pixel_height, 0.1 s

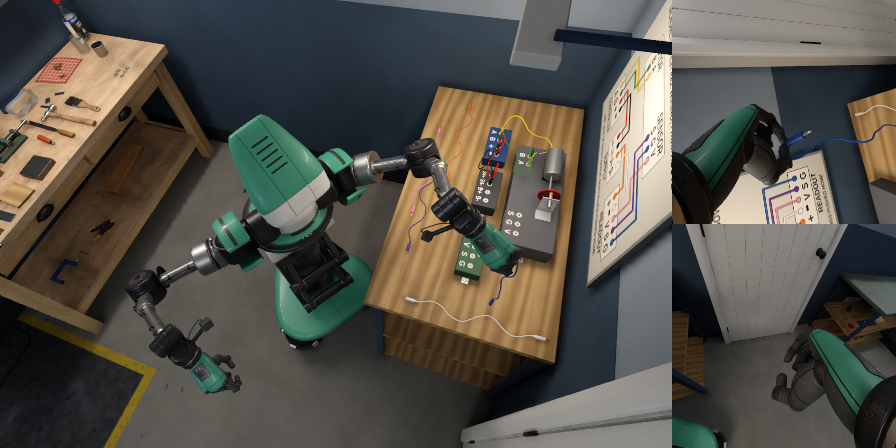R -401 1116 193, 29 94 20, 50 3 -87, 10, tips 18 29 107, 17 65 108, 6 44 74, -10 40 66, -22 39 59. L 317 925 410, 71 68 17, -22 -1 97, 0, tips 17 -38 107, 19 -54 109, 7 -45 62, -10 -43 56, -22 -42 51. Base. Camera 1347, -10 86 50, 99 11 0

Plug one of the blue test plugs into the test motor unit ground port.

R235371231500500500499t500500501i500500500m500500500r500500499l501500500 L505264423499504499501t501495497i501505497m500500500r500500500l500500500 B502498517
